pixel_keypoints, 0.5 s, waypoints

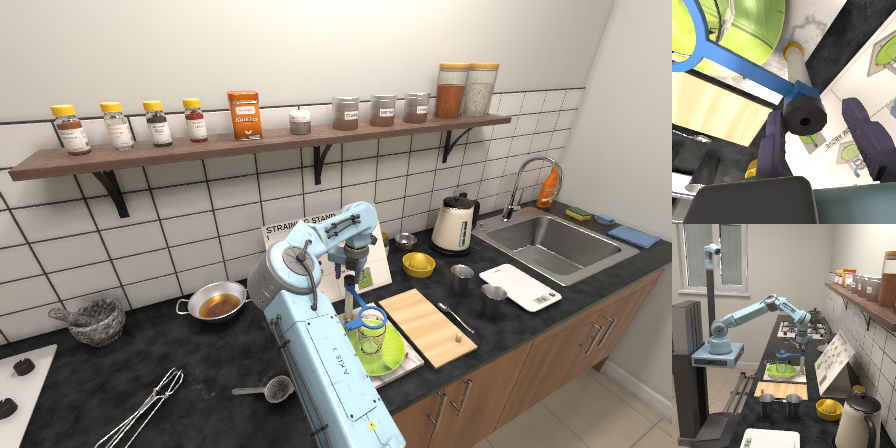R 55 157 874, 0 87 48, -93 -18 32, 46. Base. Camera 731, 0 -88 -48

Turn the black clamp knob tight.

R519522520527569548508580489 B500500500
